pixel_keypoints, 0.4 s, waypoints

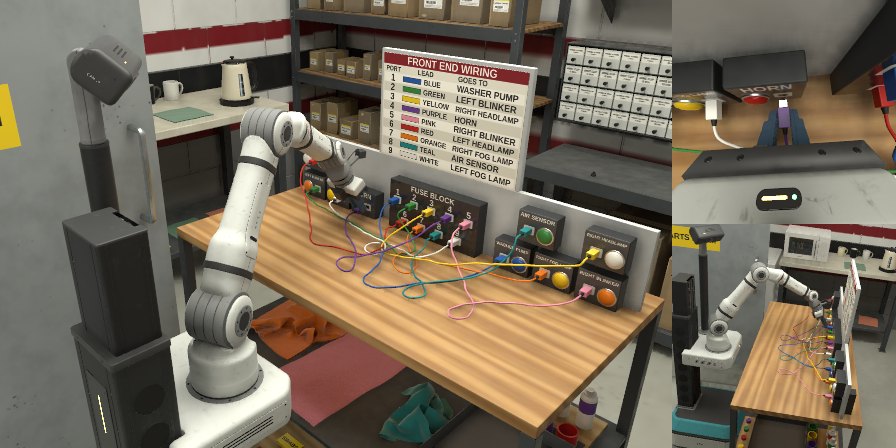R 68 -53 1821, 38 60 70, 71 30 -64, 17. Base. Camera 748, 0 -91 -41

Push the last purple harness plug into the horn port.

R510431504521469501526472507 B500500500
